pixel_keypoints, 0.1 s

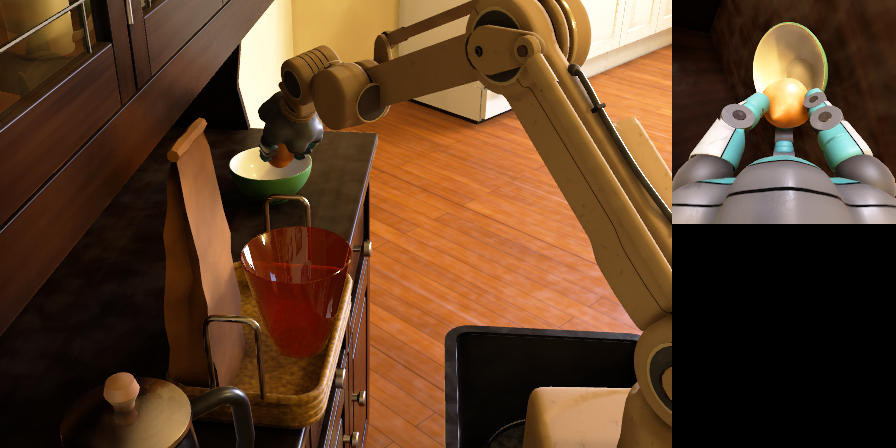R -92 -139 1412, -27 36 90, 23 93 -30, 42, tips 0 -29 125, 31 18 128, -26 15 126. Camera 693, -2 -88 -48

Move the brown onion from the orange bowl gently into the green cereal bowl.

R461327502442359500448396503t502528484i465473477m529493486
